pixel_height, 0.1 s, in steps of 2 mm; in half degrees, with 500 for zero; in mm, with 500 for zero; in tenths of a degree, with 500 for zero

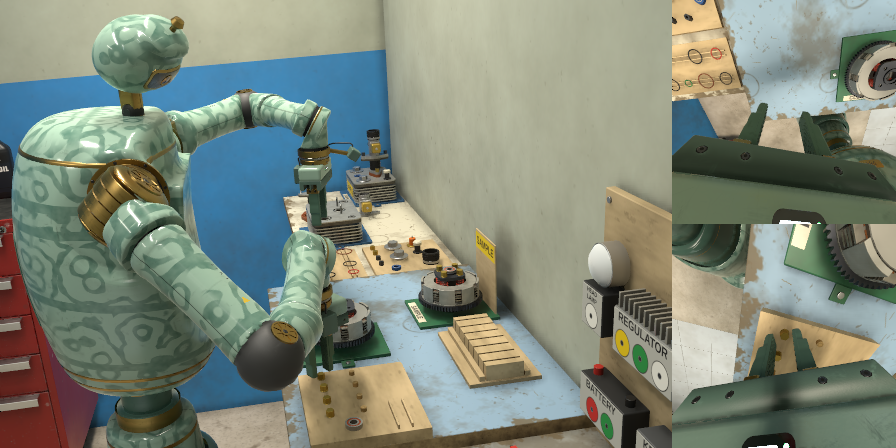R -76 634 1148, 1 100 0, 79 0 62, 24. L -72 475 1527, 0 100 0, -21 0 -98, 45. Base. Camera 1519, -2 31 95, 100 7 0

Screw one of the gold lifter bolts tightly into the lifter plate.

R319369439500500500500 L318215522 B500500500
